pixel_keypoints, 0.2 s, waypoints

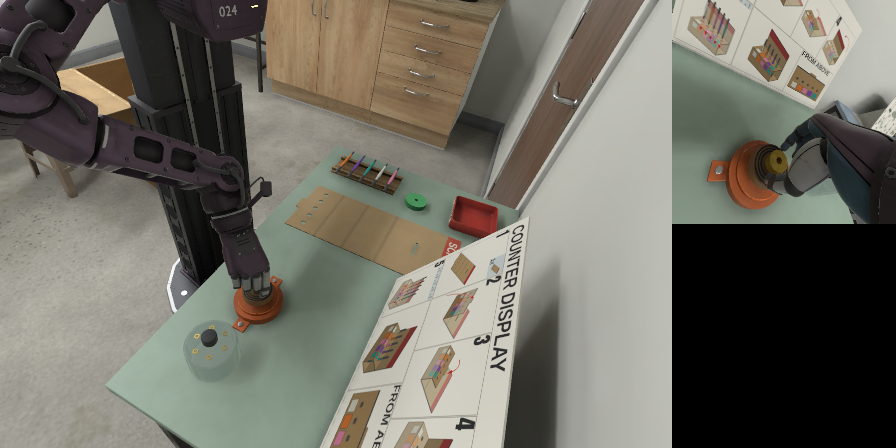R -142 106 635, -10 71 70, 53 63 -57, 22, tips 13 16 104, 13 63 105, 5 37 62, -9 34 55, -18 33 50. Base. Camera 598, 10 -71 -70

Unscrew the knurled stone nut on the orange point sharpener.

R417519503421574503422600501t500500500i500500500m500500500r500500500l501500499 B500500500
